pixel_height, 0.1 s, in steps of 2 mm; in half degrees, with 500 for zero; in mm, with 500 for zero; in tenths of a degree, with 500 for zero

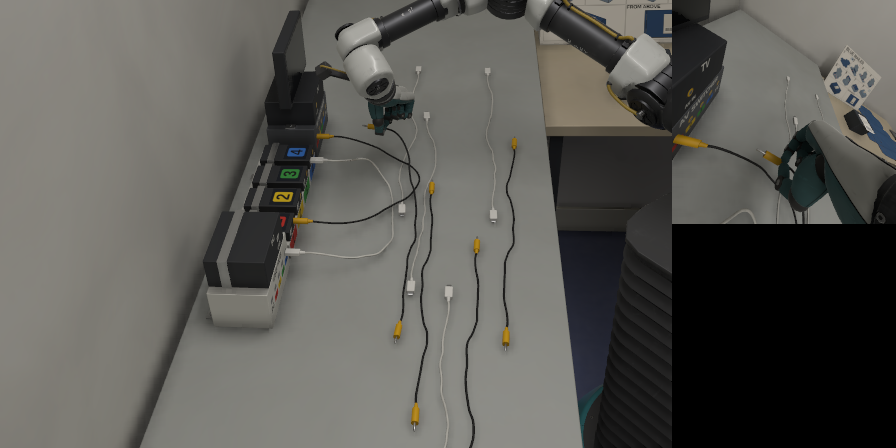R 26 901 1446, -3 100 4, 42 -2 91, 0, tips 17 39 107, 19 52 108, 6 45 63, -10 43 57, -22 41 51. Base. Camera 1815, -5 62 79, 100 8 0

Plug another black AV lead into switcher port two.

R368130449502474499500t505526480i506476479m500500500r500500500l500500500 B500500500
